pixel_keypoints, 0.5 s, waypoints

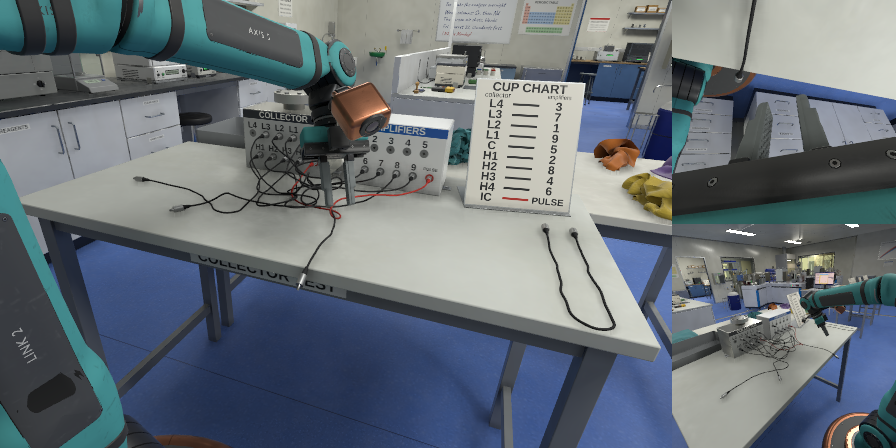R 6 -43 682, 10 99 -5, 97 -9 22, 27. Camera 364, 3 -90 -43

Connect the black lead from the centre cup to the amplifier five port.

R480410444456515468482522436
